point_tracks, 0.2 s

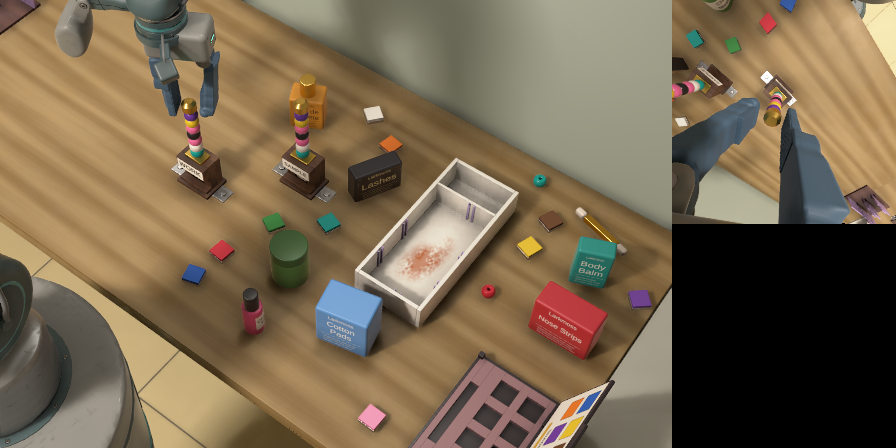R -211 -163 1369, 1 58 81, -99 -12 10, 31. Base. Camera 1176, 0 -59 -81
0: (164.4, 35.7, 1.272)
1: (196.0, 103.2, 1.367)
2: (158.8, 99.2, 1.372)
base: (0.000, 0.000, 0.000)

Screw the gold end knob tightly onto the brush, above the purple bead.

0: (164.5, 39.1, 1.269)
1: (195.7, 100.0, 1.371)
2: (158.5, 110.0, 1.361)
